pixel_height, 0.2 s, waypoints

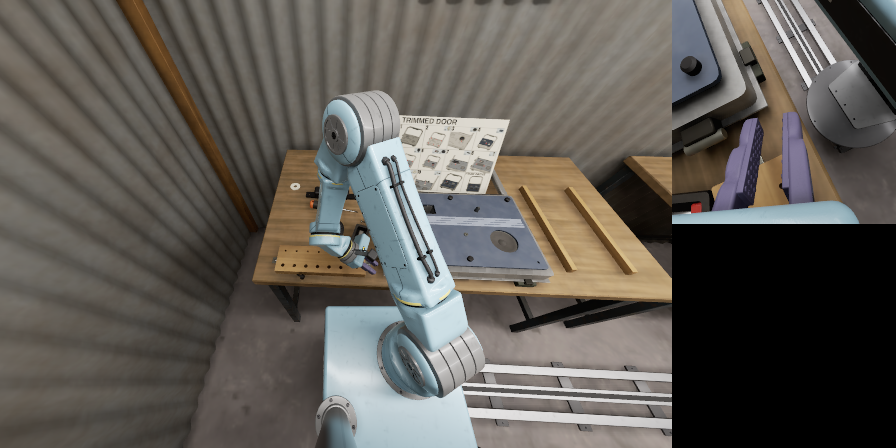R 111 644 279, 74 62 -26, -33 -1 -94, 18. Base. Head 0 55. Camera 741, 0 82 57, 100 0 0

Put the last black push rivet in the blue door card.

R352271093501455504500
